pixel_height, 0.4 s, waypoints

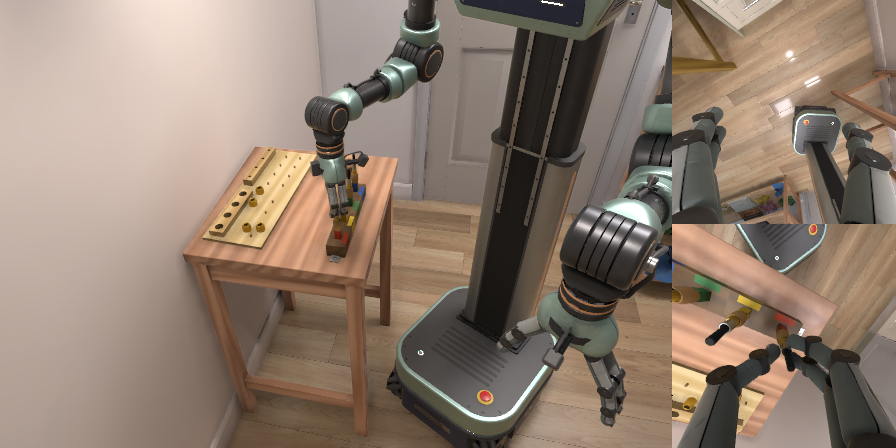R -44 725 912, 2 100 -6, 26 -6 -96, 6, tips 0 -12 145, 12 11 146, -12 9 147. L 257 597 374, 0 100 0, -72 0 69, 126, tips 0 75 145, 12 -74 147, -12 -74 147. Base. Camera 850, -4 65 76, 100 6 0

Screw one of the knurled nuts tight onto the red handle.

R332192171500502500520t500490500i500510500m500512500 L555374253500500500500 B500500500
